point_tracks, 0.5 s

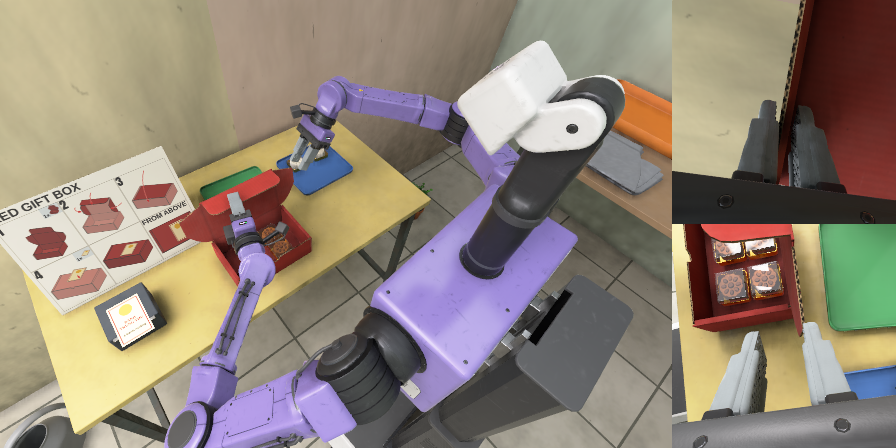R -103 -177 1026, -49 76 42, -61 -65 45, 31. L -258 -59 918, -38 -78 49, -9 56 83, 15. Base. Camera 940, 4 -60 -80
0: (318.7, 123.6, 0.975)
1: (304.0, 165.9, 1.014)
2: (293.7, 155.6, 1.037)
10: (246.1, 237.6, 0.860)
11: (234.7, 203.8, 0.933)
12: (232.7, 195.4, 0.904)
base: (0.000, 0.000, 0.000)

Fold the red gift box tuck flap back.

0: (318.5, 123.6, 0.975)
1: (303.9, 165.9, 1.015)
2: (293.6, 155.6, 1.038)
10: (246.8, 239.5, 0.868)
11: (234.6, 204.1, 0.935)
12: (233.1, 196.9, 0.908)
